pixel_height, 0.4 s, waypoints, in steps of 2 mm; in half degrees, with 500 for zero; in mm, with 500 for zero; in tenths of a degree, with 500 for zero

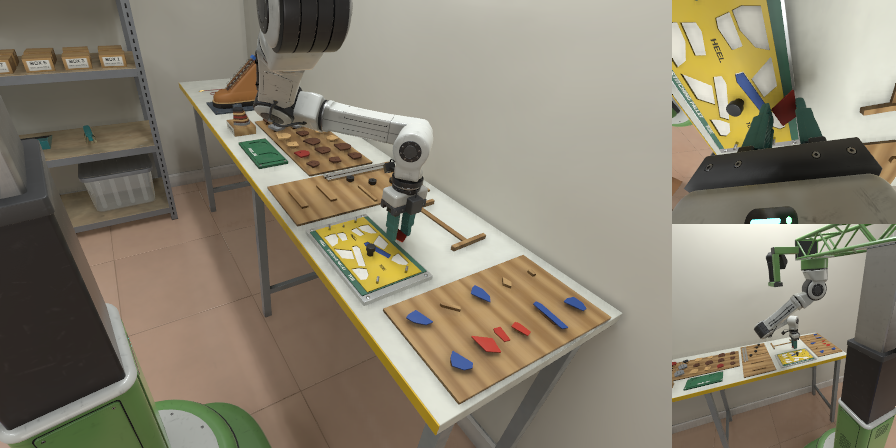R 179 533 750, 1 100 0, 86 -1 50, 33. Base. Camera 1450, 3 57 82, 100 -5 0

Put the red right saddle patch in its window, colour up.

R380234447499502501494 B500500500
